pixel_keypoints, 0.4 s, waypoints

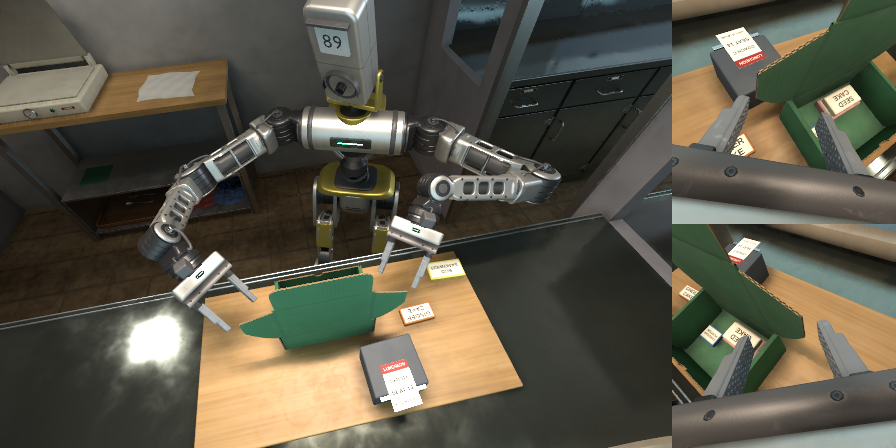R -203 180 656, 70 70 14, -56 66 -50, 65. L 139 114 705, -37 93 5, -87 -37 32, 69. Base. Camera 1731, -4 -63 -78

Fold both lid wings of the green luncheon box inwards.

R358570500416605500387653500 L591506477550566476584594472 B500500500
